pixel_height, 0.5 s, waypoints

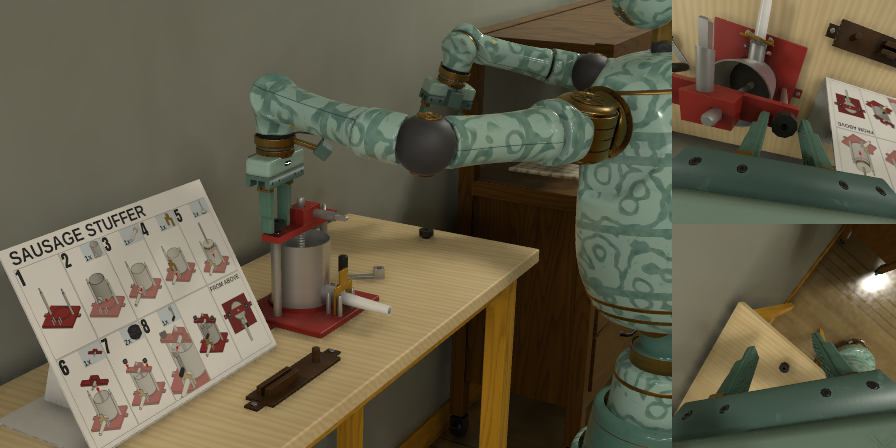R 224 532 2275, -25 96 8, 92 21 34, 71. L -100 545 1672, -1 100 0, -48 0 -88, 40. Base. Camera 727, 0 31 95, 100 0 0

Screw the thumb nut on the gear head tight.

R434133195 L274220183500502500460 B500500500
